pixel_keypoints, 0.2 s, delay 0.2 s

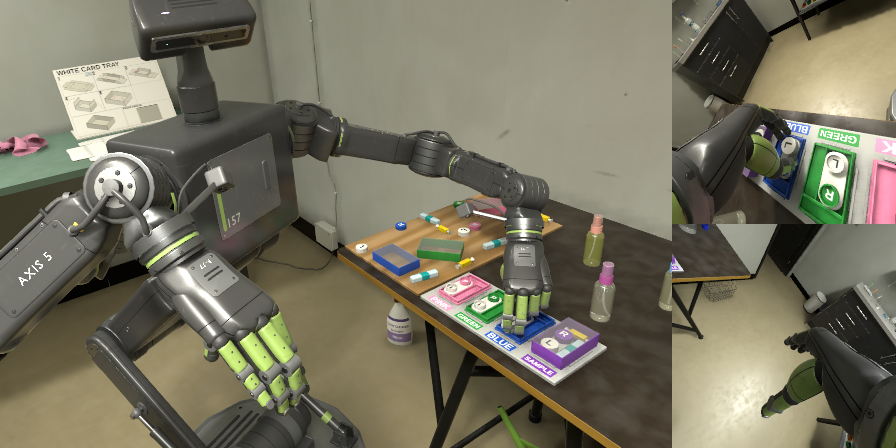R -88 152 552, 8 89 44, 84 17 -51, 96, tips 15 -12 123, 21 106 124, 4 106 125, -13 107 122, -28 104 102. L 312 167 931, 8 89 44, 22 -45 87, 34, tips 15 -22 124, 24 -71 126, 6 -71 125, -10 -40 63, -21 -39 58. Base. Camera 620, -8 -89 -44

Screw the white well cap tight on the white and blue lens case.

R397568501 L679551501662625502685650500t500500500i500500500m500500500r500500502l500500502 B500500500
